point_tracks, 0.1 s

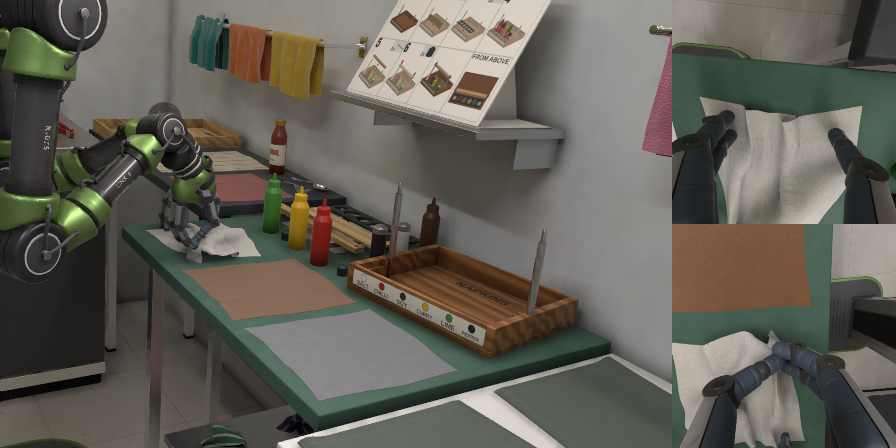R -294 36 1502, -11 95 28, -84 6 -54, 0, tips 0 -7 141, 12 -4 143, -12 4 144. L -331 -9 1695, -10 95 28, 84 -7 53, 104, tips 0 60 150, 12 -62 150, -12 -61 150. Base. Camera 532, 10 -95 -28
0: (193.3, 183.3, 1.469)
1: (194.8, 240.3, 1.508)
2: (185.5, 241.0, 1.497)
3: (0.000, -0.007, 0.141)
4: (0.012, -0.004, 0.143)
5: (-0.012, 0.004, 0.144)
10: (192.9, 168.2, 1.661)
11: (215.8, 217.4, 1.728)
12: (164.4, 221.1, 1.662)
13: (0.000, 0.060, 0.150)
14: (0.012, -0.062, 0.150)
15: (-0.012, -0.061, 0.150)
base: (0.000, 0.000, 0.000)

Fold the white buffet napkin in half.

0: (193.2, 183.4, 1.469)
1: (194.8, 240.3, 1.508)
2: (185.5, 241.1, 1.497)
3: (0.000, 0.007, 0.134)
4: (0.012, -0.015, 0.137)
5: (-0.012, -0.008, 0.139)
10: (192.9, 165.0, 1.658)
11: (218.3, 214.3, 1.729)
12: (161.7, 218.2, 1.656)
13: (0.000, 0.067, 0.145)
14: (0.012, -0.066, 0.147)
15: (-0.012, -0.065, 0.146)
